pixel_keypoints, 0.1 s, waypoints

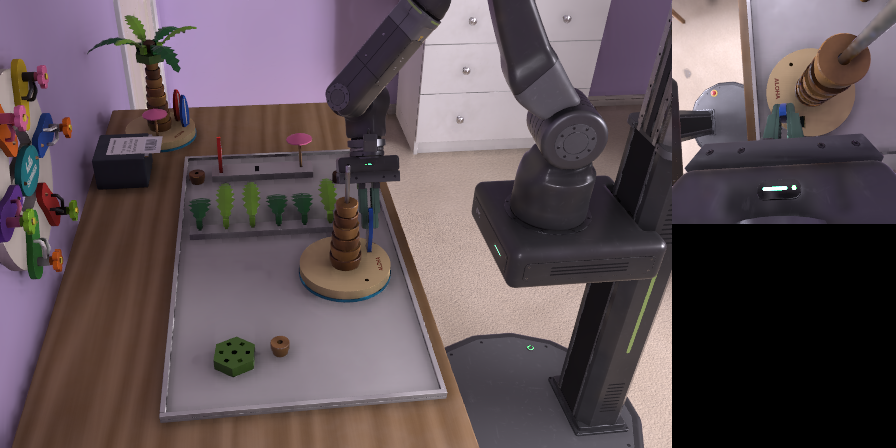R 63 -4 1314, 5 99 9, -99 6 -11, 7. Base. Camera 838, 2 -82 -57

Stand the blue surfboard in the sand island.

R531403503538500502527501503 B500500500
